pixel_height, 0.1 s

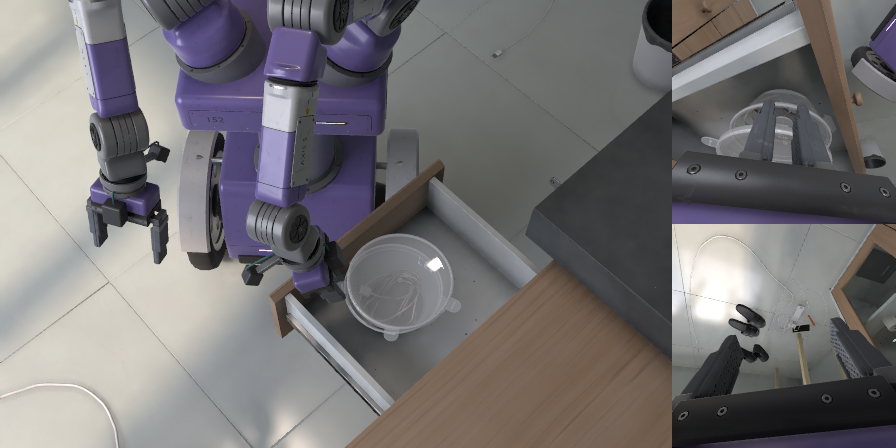R -365 1269 687, -11 94 -33, 95 0 -31, 94. L -38 1311 628, 32 95 0, -10 4 99, 22. Camera 1410, -2 87 49, 100 3 0

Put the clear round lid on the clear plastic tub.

R129244142500500500500 L330293095499484500478
